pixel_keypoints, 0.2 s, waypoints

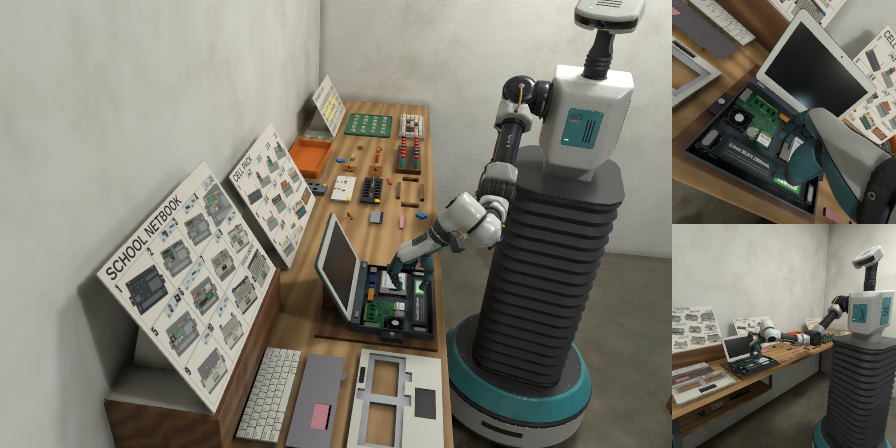R 181 146 1233, 1 87 49, -99 -5 12, 38, tips 16 21 124, 23 74 125, 7 74 125, -10 40 66, -21 39 60. Base. Camera 810, 3 -87 -50

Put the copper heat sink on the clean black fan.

R577523498588588498560586499t499499500i500500500m500500500r500500500l500500500 B500500500
